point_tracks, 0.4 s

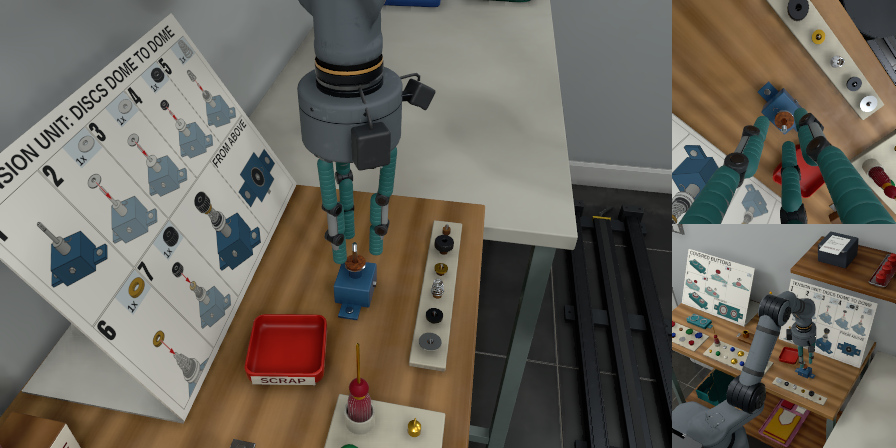R 22 19 675, 4 77 63, 97 11 -21, 35. Camera 529, -4 -77 -63
0: (350.8, 151.4, 0.599)
1: (330.7, 236.6, 0.681)
2: (376.7, 242.3, 0.669)

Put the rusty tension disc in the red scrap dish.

0: (352.4, 170.3, 0.612)
1: (331.9, 251.3, 0.694)
2: (377.0, 257.3, 0.683)
